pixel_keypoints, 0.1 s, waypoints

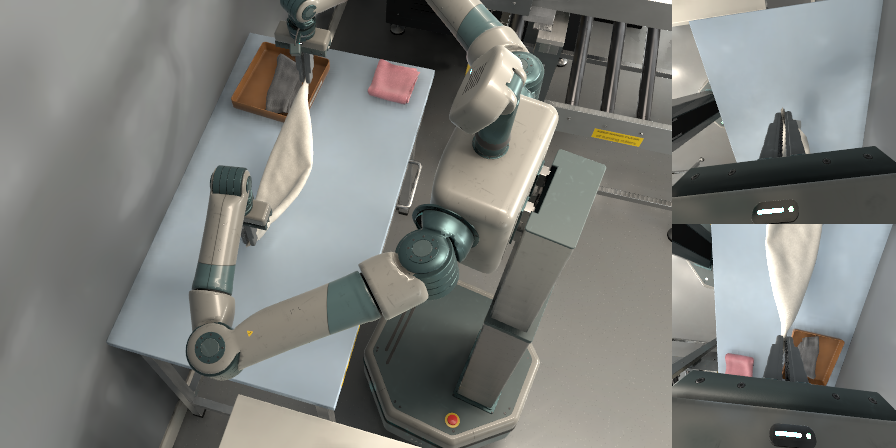R -78 -383 1864, 2 47 88, -96 -25 15, 6. L -203 34 1692, 4 45 89, -96 -21 15, 6. Base. Camera 2609, -4 -47 -88

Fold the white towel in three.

R468237513477285511466281512 L394502479397536480410541479 B500500500
